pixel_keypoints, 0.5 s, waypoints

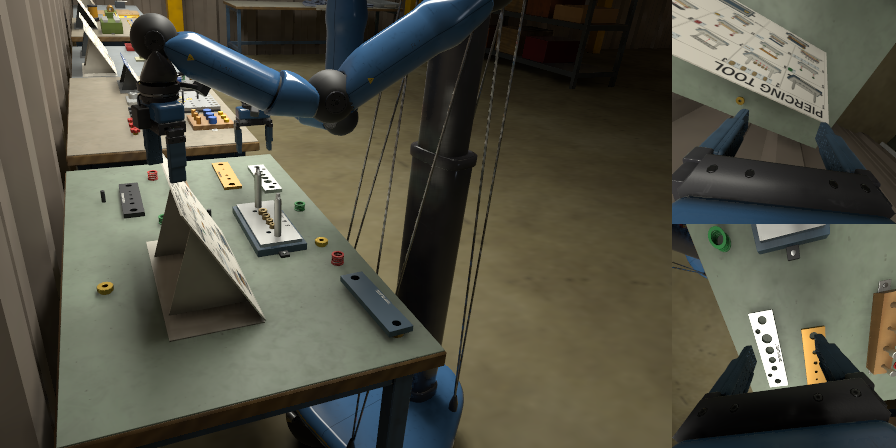R -250 -235 1682, -3 91 42, -92 14 -36, 82. L -309 -105 998, -5 89 44, 61 38 -69, 94. Base. Camera 691, 5 -89 -44

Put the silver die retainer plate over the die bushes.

R426352564441403563411407564 L324315500 B500500500
